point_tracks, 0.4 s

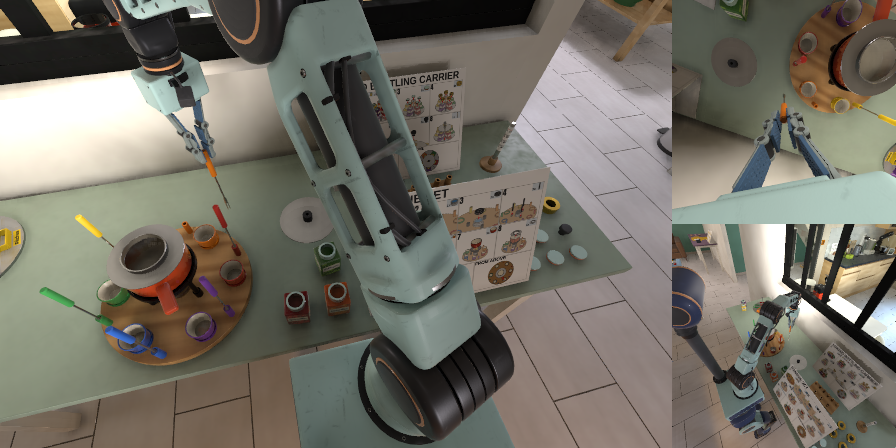R -282 -156 664, 1 58 81, -63 63 -45, 12. Base. Camera 750, 0 -56 -83
0: (178.9, 98.5, 0.566)
1: (208.2, 145.8, 0.671)
2: (196.0, 153.7, 0.657)
base: (0.000, 0.000, 0.000)

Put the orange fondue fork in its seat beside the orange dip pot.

0: (124.7, 110.7, 0.559)
1: (160.0, 157.7, 0.662)
2: (151.6, 162.9, 0.653)
